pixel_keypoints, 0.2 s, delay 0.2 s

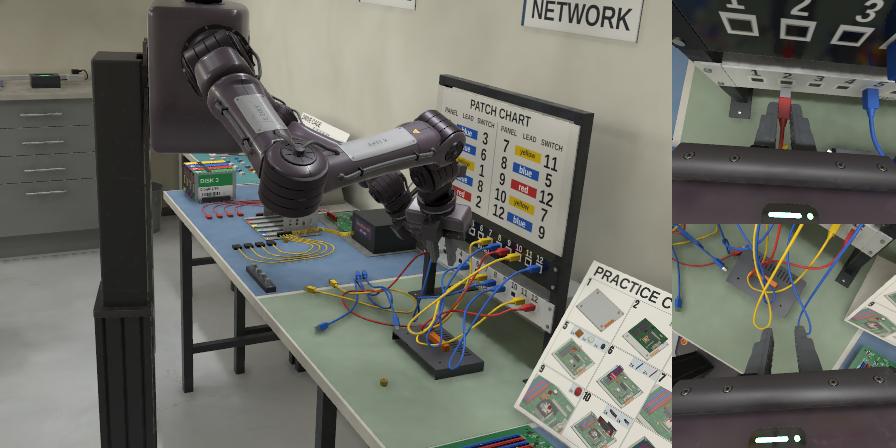R 202 61 1504, 17 75 64, 87 19 -45, 23. L 224 57 1902, 53 68 50, 42 30 -86, 13. Base. Camera 805, 4 -95 -31

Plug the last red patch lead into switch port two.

R600475500595543500616550500 L569484500596538503592534497 B500500500
